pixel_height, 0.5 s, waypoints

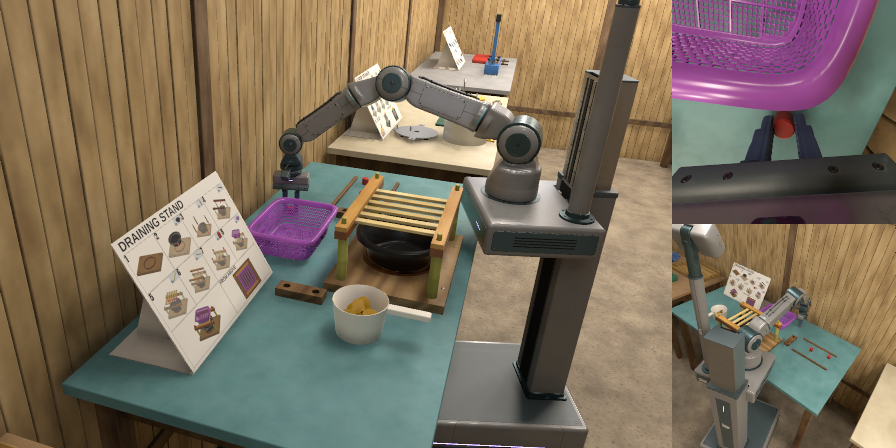R -114 753 1683, 0 100 0, -100 0 5, 23. Base. Camera 771, 2 43 90, 100 -4 0

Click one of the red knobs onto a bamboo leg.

R293183108501500499477
